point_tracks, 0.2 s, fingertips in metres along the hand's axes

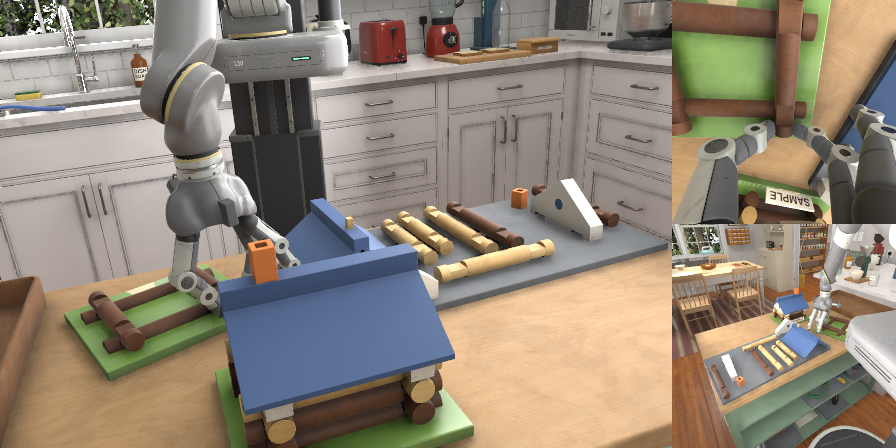R -151 94 800, 11 90 41, 78 -34 53, 18, tips 0 -22 175, 30 95 176, 0 19 178, -30 94 176. Base. Camera 410, -7 -93 -36
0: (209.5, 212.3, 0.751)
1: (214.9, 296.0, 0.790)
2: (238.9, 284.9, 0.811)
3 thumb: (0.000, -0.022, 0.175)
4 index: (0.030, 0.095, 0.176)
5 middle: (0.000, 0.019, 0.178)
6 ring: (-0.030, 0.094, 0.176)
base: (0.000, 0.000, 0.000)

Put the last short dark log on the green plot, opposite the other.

0: (209.8, 214.1, 0.752)
1: (219.8, 295.5, 0.795)
2: (234.5, 288.7, 0.807)
3 thumb: (0.000, 0.003, 0.164)
4 index: (0.030, 0.094, 0.176)
5 middle: (0.000, -0.021, 0.157)
